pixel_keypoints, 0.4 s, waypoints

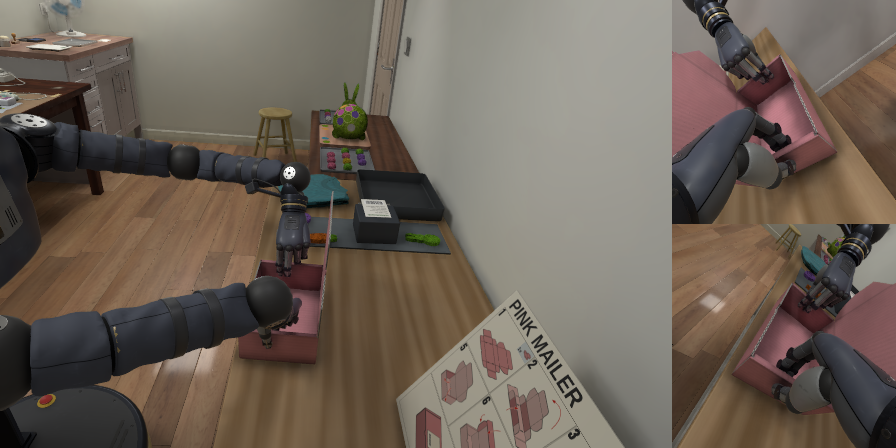R -127 217 788, -9 84 54, 3 -54 84, 5, tips 15 35 124, 24 55 126, 6 56 125, -10 42 56, -22 42 51. L -122 108 982, -8 89 45, -6 -45 89, 5, tips 15 -35 124, 23 -55 125, 6 -56 125, -10 -41 57, -21 -40 52. Base. Camera 1428, 8 -86 -50

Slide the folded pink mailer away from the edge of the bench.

R445598503444678499445660505t500498500i500502500m500502500r500500500l500500500 L453500501452560504452572498t500505500i500495500m500496500r500500500l500501501 B500500500
